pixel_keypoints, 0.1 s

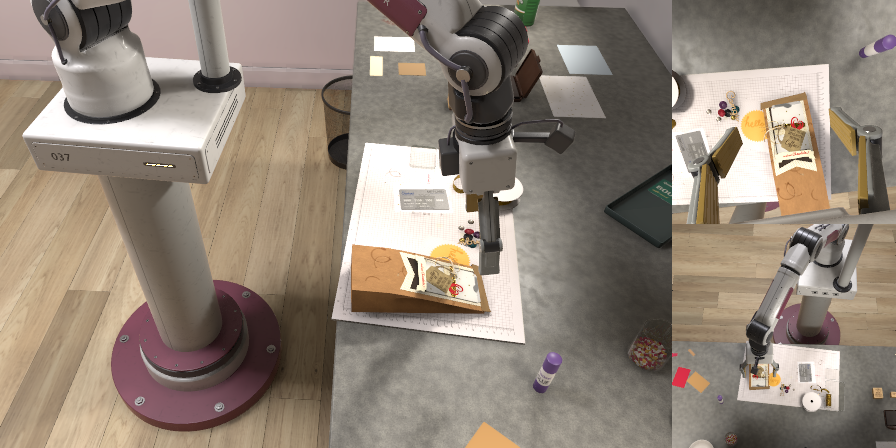R 201 13 778, 17 69 70, -2 71 -70, 108. Camera 1444, 0 -70 -71

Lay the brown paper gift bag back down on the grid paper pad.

done
